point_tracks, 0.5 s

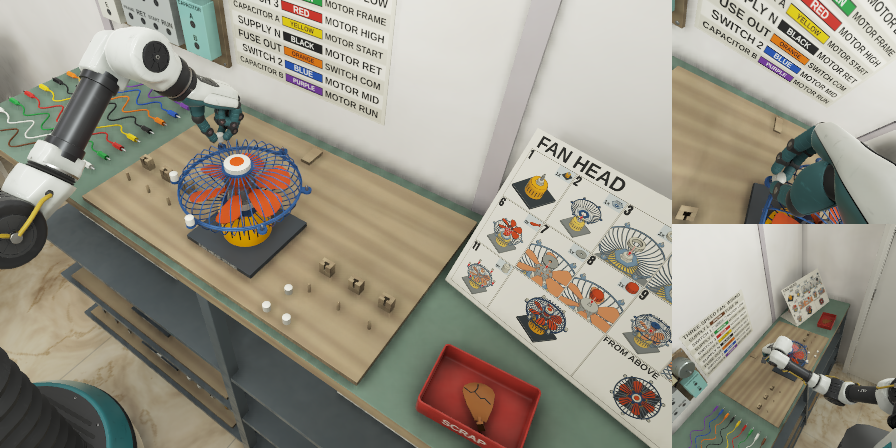R -215 -166 935, -2 69 72, 77 -45 45, 6, tips 15 35 124, 24 56 125, 6 57 125, -10 43 56, -22 42 51. Base. Camera 731, 1 -69 -72
0: (207.3, 73.4, 0.848)
1: (211.7, 135.1, 0.929)
2: (224.1, 129.8, 0.941)
3: (0.015, 0.035, 0.124)
4: (0.024, 0.056, 0.125)
5: (0.006, 0.057, 0.125)
6: (-0.010, 0.043, 0.056)
7: (-0.022, 0.042, 0.051)
base: (0.000, 0.000, 0.000)

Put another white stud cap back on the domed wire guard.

0: (207.8, 79.9, 0.856)
1: (213.6, 139.8, 0.939)
2: (223.0, 135.7, 0.948)
3: (0.016, 0.042, 0.122)
4: (0.023, 0.053, 0.124)
5: (0.006, 0.053, 0.123)
6: (-0.011, 0.043, 0.056)
7: (-0.021, 0.041, 0.052)
